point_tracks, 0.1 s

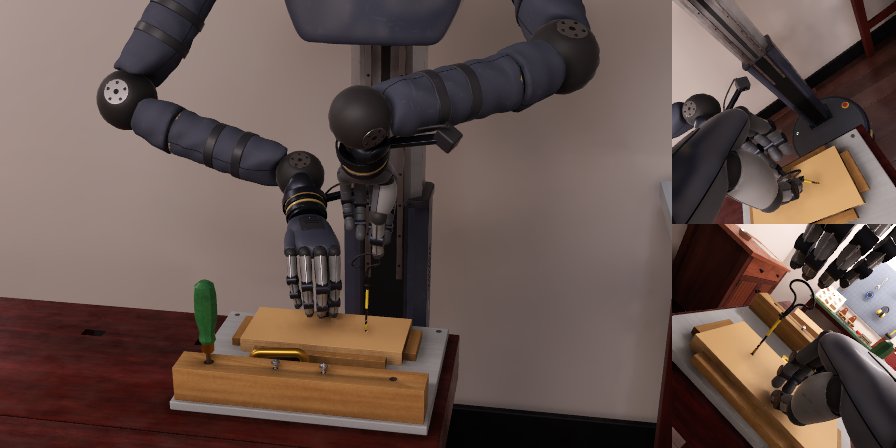R -11 116 1421, 7 100 -3, 13 -4 -99, 1, tips 15 40 123, 21 55 125, 4 55 125, -12 56 122, -27 58 110. L 57 22 1333, 1 93 36, -13 36 -92, 29, tips 15 -25 125, 21 -69 125, 4 -69 125, -13 -70 121, -27 -71 109. Base. Camera 652, -1 -93 -36
0: (321.1, 220.6, 1.424)
1: (326.3, 306.1, 1.431)
2: (328.1, 306.8, 1.411)
3: (0.015, 0.040, 0.123)
4: (0.021, 0.055, 0.125)
5: (0.004, 0.055, 0.125)
6: (-0.012, 0.056, 0.122)
7: (-0.027, 0.058, 0.110)
10: (379.9, 152.1, 1.289)
11: (377.2, 247.2, 1.310)
12: (380.6, 233.0, 1.355)
13: (0.015, -0.025, 0.125)
14: (0.021, -0.069, 0.125)
15: (0.004, -0.069, 0.125)
16: (-0.013, -0.070, 0.121)
17: (-0.027, -0.071, 0.109)
base: (0.000, 0.000, 0.000)

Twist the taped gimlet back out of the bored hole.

0: (320.4, 225.3, 1.427)
1: (324.5, 310.2, 1.442)
2: (327.6, 311.7, 1.408)
3: (0.014, 0.026, 0.127)
5: (0.004, 0.054, 0.125)
7: (-0.028, 0.058, 0.110)
10: (378.4, 167.8, 1.288)
11: (373.1, 260.0, 1.319)
12: (378.3, 247.7, 1.354)
13: (0.015, -0.031, 0.125)
14: (0.021, -0.064, 0.125)
15: (0.004, -0.062, 0.125)
16: (-0.013, -0.063, 0.121)
17: (-0.027, -0.066, 0.109)
